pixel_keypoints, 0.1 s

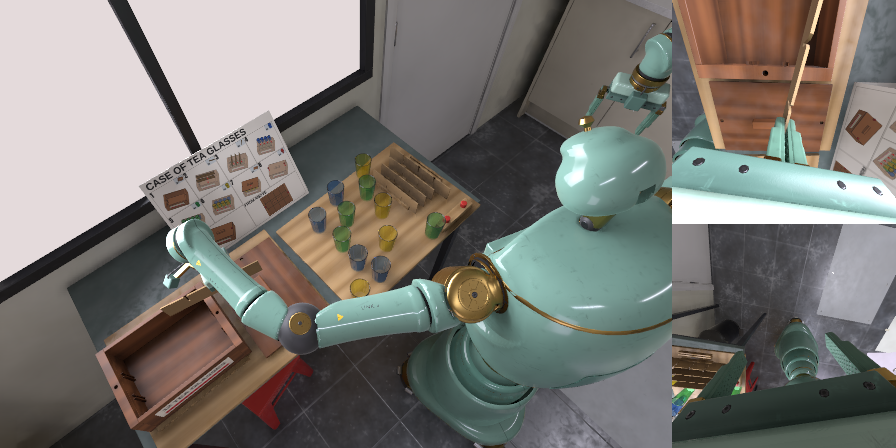R 711 -261 998, 4 51 86, 89 37 -26, 110. L -281 139 973, 7 50 86, -47 -75 47, 2. Base. Camera 1066, -5 -52 -85

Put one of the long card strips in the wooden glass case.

R804289501 L367559506383585503385592507
